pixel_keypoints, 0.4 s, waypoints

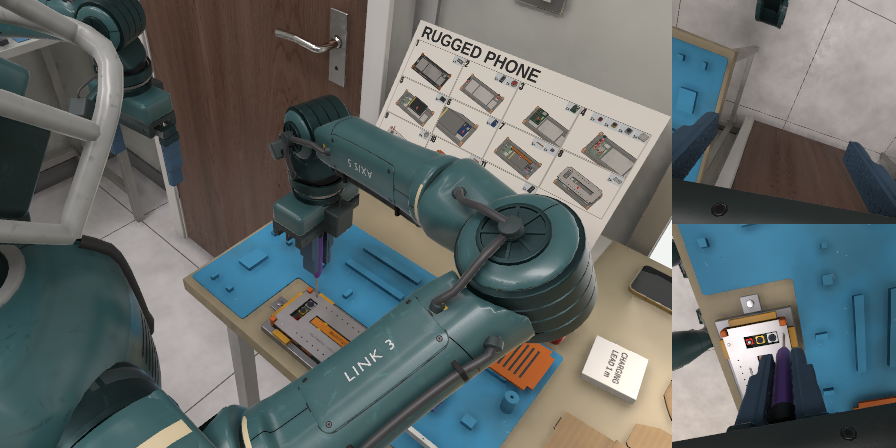R -26 47 759, -3 73 68, 65 -50 57, 14. L -275 -93 811, -4 72 69, -82 -42 38, 110. Base. Camera 1495, 3 -73 -68

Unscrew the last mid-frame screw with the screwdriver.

R482449500482559504479543497 L292293500 B500500500
